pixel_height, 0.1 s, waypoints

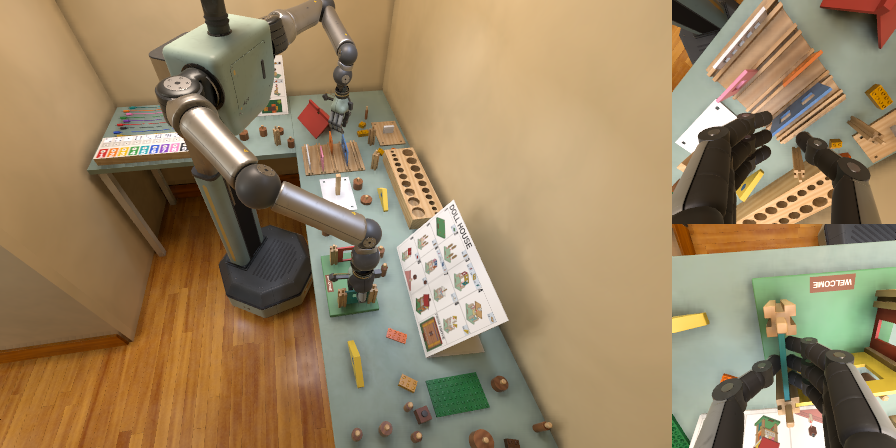R 92 936 480, 0 100 7, -16 -7 99, 2, tips 0 -11 145, 23 9 146, 0 9 146, -23 9 146. L 41 841 1250, 1 100 0, 60 0 80, 27, tips 0 23 145, 23 -22 147, 0 -22 147, -23 -22 147. Base. Camera 1035, 2 78 63, 100 -2 0

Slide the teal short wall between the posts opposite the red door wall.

R357291099499499500519t500490499i500509500m500510500r500508500 L340125195500500500508t500504500i500497500m500496500r500496500 B500500499
